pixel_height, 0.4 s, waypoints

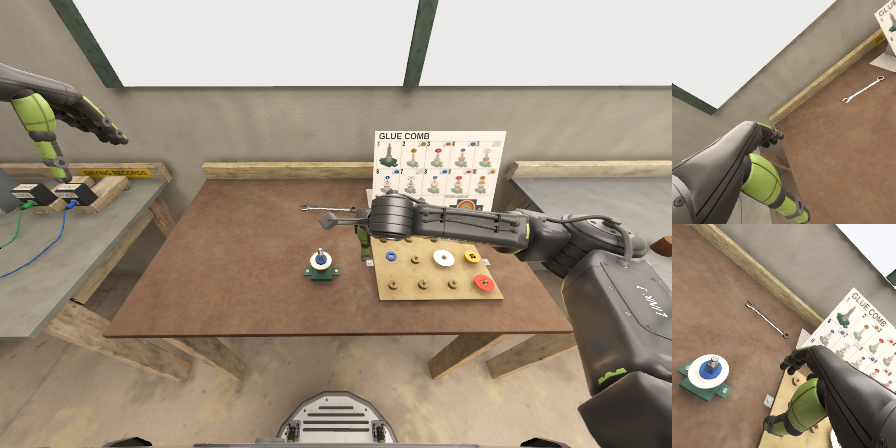R 68 445 365, -2 100 2, -2 -2 100, 70, tips 15 4 125, 24 89 125, 6 89 126, -10 41 66, -22 39 60. L -389 181 330, 0 100 0, 0 0 -100, 96, tips 15 12 123, 21 -106 124, 4 -106 125, -13 -107 122, -28 -104 102. Base. Head 0 46. Camera 562, 0 72 69, 100 0 0

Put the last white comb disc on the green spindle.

R419243092499546500499t500500500i500500500m500500500r500500499l500500500 L092153381500500500500 B500500500
